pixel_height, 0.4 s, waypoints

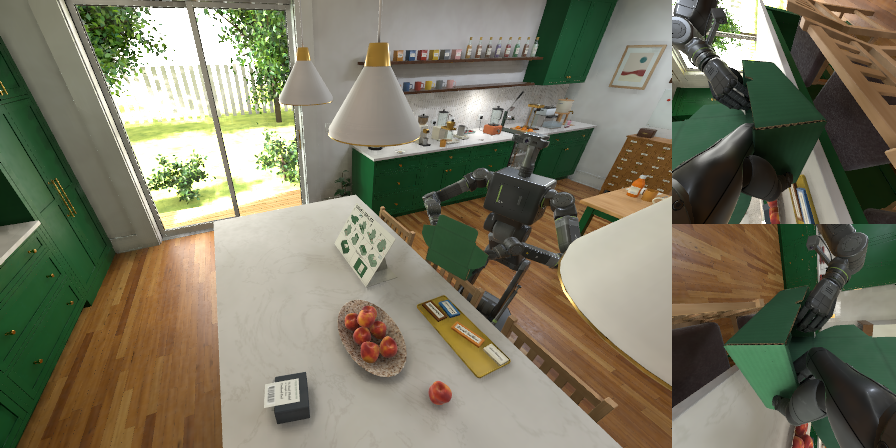R 521 921 1227, -49 76 -43, 66 0 -75, 4, tips 16 35 124, 21 54 125, 4 55 126, -12 56 121, -27 52 109. L 664 944 1065, -54 69 -48, 67 0 -74, 5, tips 11 -36 124, 20 -57 124, 4 -55 126, -13 -56 122, -27 -57 109. Base. Camera 1042, -1 53 85, 100 1 0

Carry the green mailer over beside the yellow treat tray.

R433248121501500500496t503519493i500492498m500493497r500499500l501499499 L471270098500500500495t502487496i500501500m501509496r501503499l500500500 B530613500
